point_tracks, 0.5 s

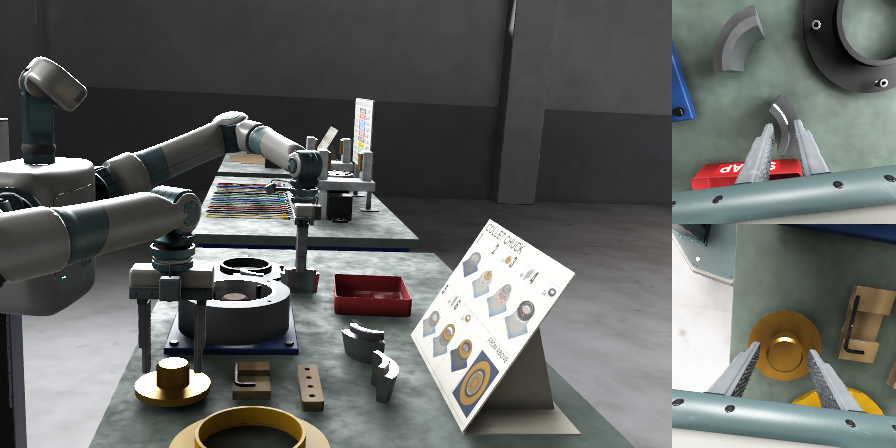R -270 231 1122, -5 98 20, 99 3 12, 72. L -90 106 1738, -5 98 20, -11 -20 97, 30. Base. Camera 520, 5 -98 -20
0: (171.7, 293.3, 1.098)
1: (143.0, 363.0, 1.116)
2: (199.7, 363.2, 1.127)
10: (301.7, 218.7, 1.714)
11: (299.1, 262.1, 1.762)
12: (300.2, 267.3, 1.714)
base: (0.000, 0.000, 0.000)

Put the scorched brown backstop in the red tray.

0: (171.4, 299.8, 1.100)
1: (142.6, 369.3, 1.118)
2: (199.3, 369.4, 1.129)
10: (284.1, 203.8, 1.608)
11: (281.7, 248.5, 1.677)
12: (282.8, 257.9, 1.588)
